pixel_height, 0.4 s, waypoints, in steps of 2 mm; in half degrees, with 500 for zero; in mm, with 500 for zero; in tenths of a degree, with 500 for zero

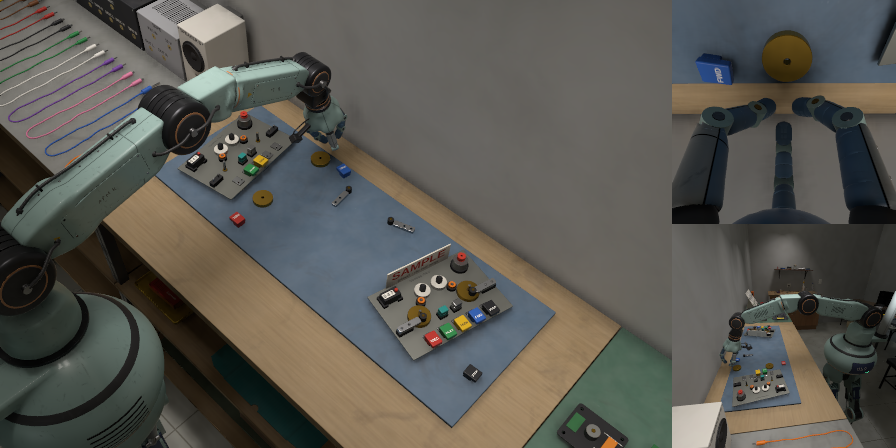R 10 1177 1239, 21 95 22, -29 -15 95, 20, tips 0 -18 147, 16 9 147, -16 9 147. Base. Camera 2085, 1 77 64, 100 -2 0

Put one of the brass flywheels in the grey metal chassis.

R331140450501500500487t500507497i491495496m509495496 B500500500
